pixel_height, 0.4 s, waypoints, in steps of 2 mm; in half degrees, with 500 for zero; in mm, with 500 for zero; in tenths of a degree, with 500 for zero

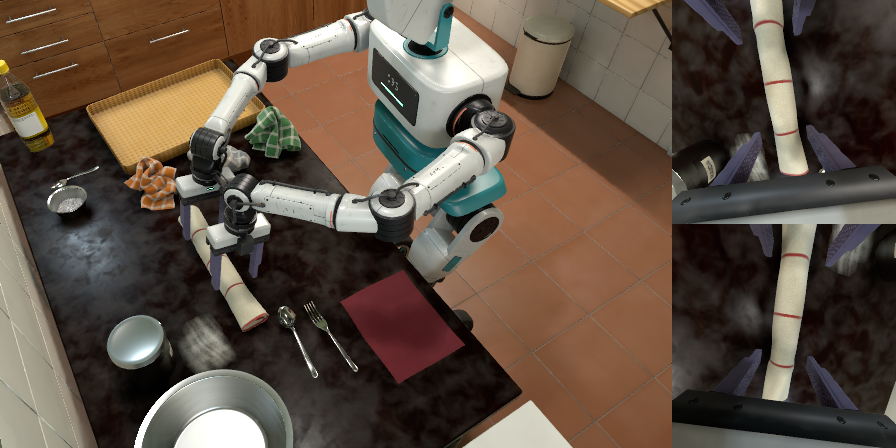R -324 1076 888, -18 98 -11, -83 -21 -51, 82. L -232 1072 742, -18 98 -11, 83 21 51, 82. Base. Camera 1897, 0 77 64, 100 0 0

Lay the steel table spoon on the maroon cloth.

R207204437502500496500 L242271430502501496501 B500500500
